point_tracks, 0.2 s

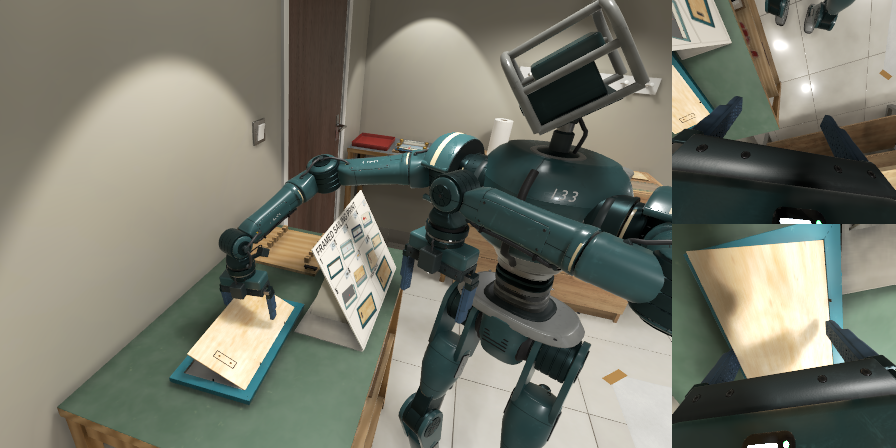R -219 225 1033, 7 86 51, 96 8 -26, 110. L 174 134 720, -6 89 45, 67 37 -64, 110. Base. Camera 744, 6 -89 -45
0: (241.9, 272.8, 0.973)
1: (228.2, 306.2, 1.050)
2: (273.5, 313.1, 1.016)
10: (443.2, 239.3, 0.665)
11: (462.7, 315.7, 0.678)
12: (403.0, 280.5, 0.761)
base: (0.000, 0.000, 0.000)

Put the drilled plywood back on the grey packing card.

0: (241.6, 277.2, 0.980)
1: (226.6, 309.4, 1.057)
2: (271.6, 317.7, 1.024)
10: (443.3, 239.2, 0.665)
11: (462.8, 315.7, 0.678)
12: (403.0, 280.5, 0.761)
